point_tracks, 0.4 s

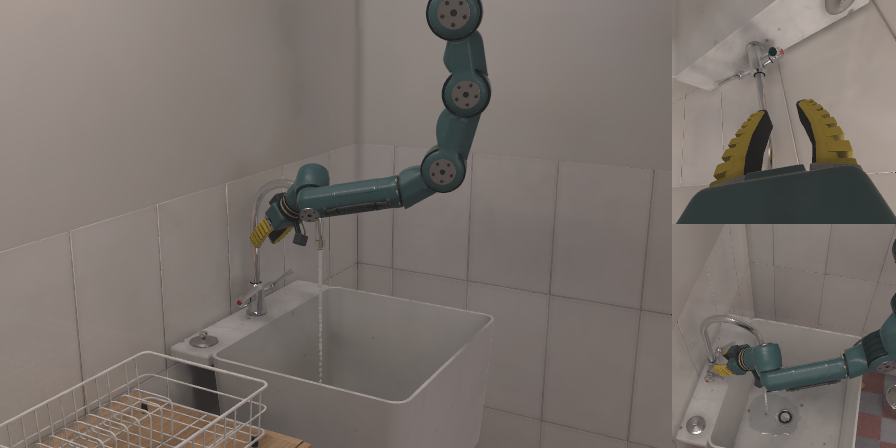R -169 37 1983, -51 54 67, -70 18 -69, 37. Base. Camera 1633, 0 -97 -26
0: (287.3, 210.8, 1.903)
1: (272.4, 236.5, 2.002)
2: (254.1, 241.2, 1.963)
base: (0.000, 0.000, 0.000)

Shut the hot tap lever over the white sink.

0: (287.7, 229.3, 1.914)
1: (272.7, 254.0, 2.013)
2: (254.8, 258.9, 1.975)
